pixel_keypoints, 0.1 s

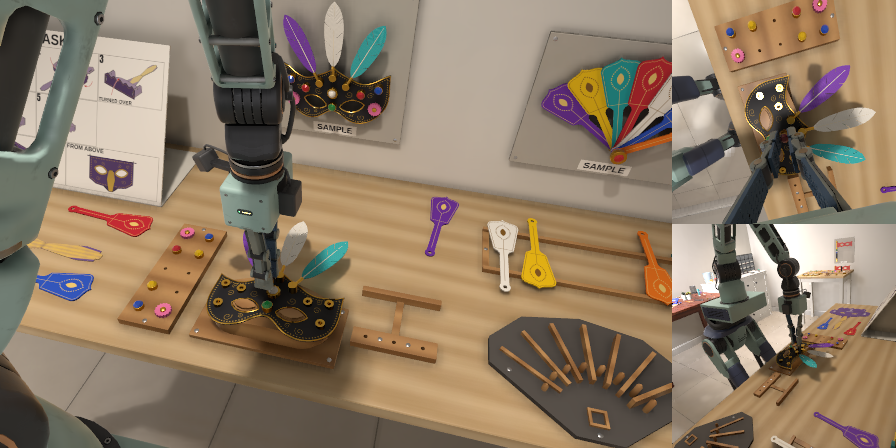R -101 68 690, -4 74 67, 23 -65 73, 14. Camera 615, 3 -74 -67

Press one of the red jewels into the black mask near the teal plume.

R458484495459585503463570489
